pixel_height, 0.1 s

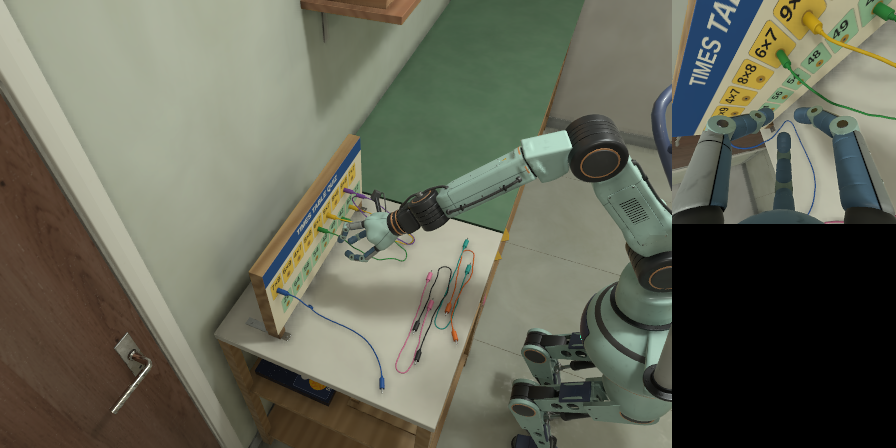R -28 997 848, -75 64 18, 63 77 -9, 28, tips 0 -22 147, 19 11 147, -19 11 147. Base. Camera 1198, -4 73 68, 100 6 0

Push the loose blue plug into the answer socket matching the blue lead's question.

R350253190501481500501t500499500i500500500m500500500 B500500500
